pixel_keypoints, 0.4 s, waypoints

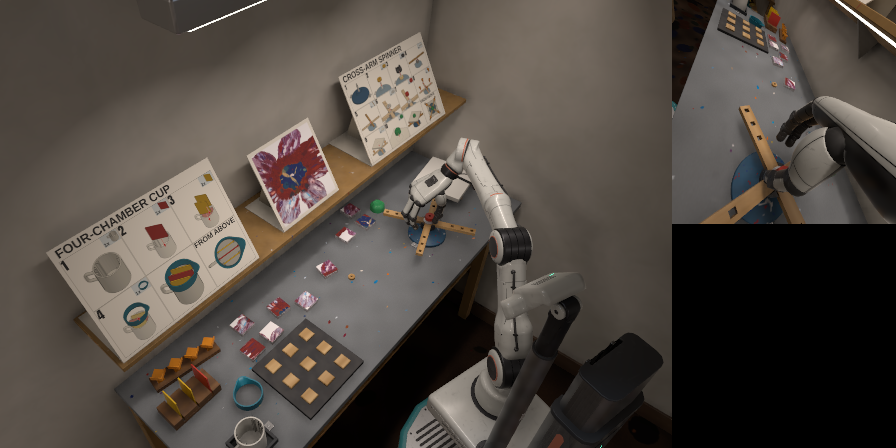R 312 -10 1881, -1 73 69, -95 21 -24, 58, tips 25 23 178, 34 102 178, 9 103 178, -14 57 94, -30 56 85. Base. Camera 2202, 0 -71 -70

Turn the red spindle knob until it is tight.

R582451506587487505570493507t497513498i500500500m500500500r500500500l500500500 B500500500
